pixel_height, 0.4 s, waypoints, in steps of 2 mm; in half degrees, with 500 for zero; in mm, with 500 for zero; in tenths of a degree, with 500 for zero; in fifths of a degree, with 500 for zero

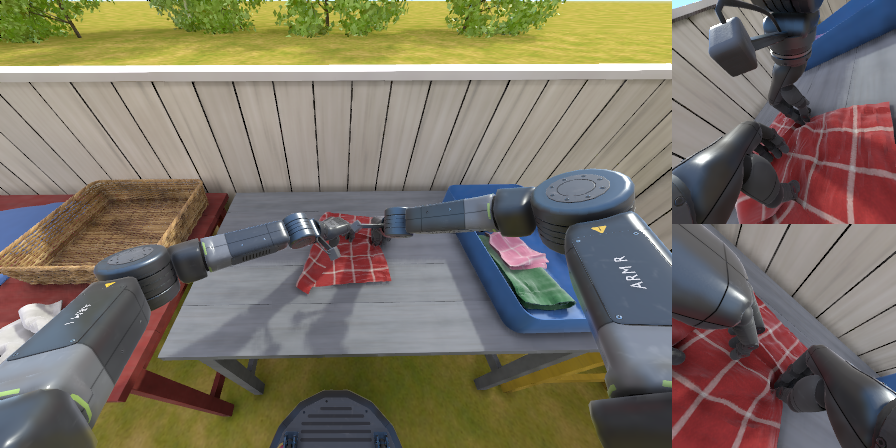R 135 588 492, 0 100 -1, -4 1 100, 0, tips 13 45 124, 21 52 126, 4 48 125, -13 47 121, -28 49 109. L 24 567 466, 17 97 16, -69 24 -68, 42, tips 15 -18 124, 21 -75 125, 4 -75 126, -13 -76 121, -28 -77 109. Base. Head 0 43. Camera 1383, 0 71 70, 100 0 0

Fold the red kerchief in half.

R375242396500500500500t506532482i499478490m501492496r500500500l500500500 L339245400501500500501t500500500i500500500m500500500r500501500l500500500 B500500500
